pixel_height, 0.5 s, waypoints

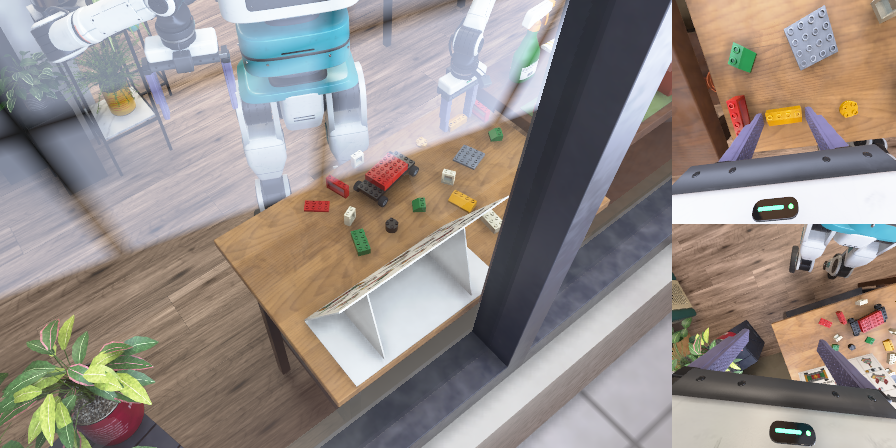R -320 843 928, 0 100 0, 98 0 17, 128. L 273 1194 1225, 0 100 1, -80 0 -61, 78. Base. Camera 1215, -4 81 59, 100 5 0

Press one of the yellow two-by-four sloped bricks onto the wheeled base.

R199105372 L454120013499500500475 B500500500
